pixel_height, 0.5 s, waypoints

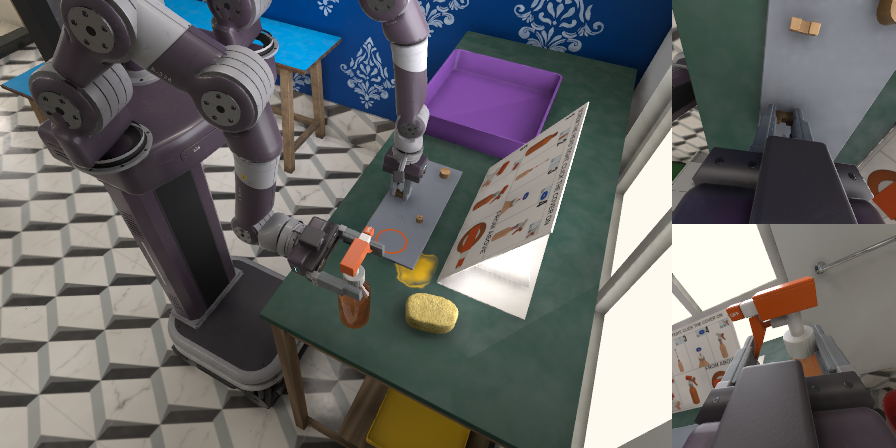R 47 590 405, 88 0 -47, -46 19 -87, 76. L 163 791 783, -1 100 0, 88 1 -48, 24. Base. Camera 814, 0 76 65, 100 0 0

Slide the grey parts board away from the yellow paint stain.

R365269224500500500498 L393175035499523500476 B500499500
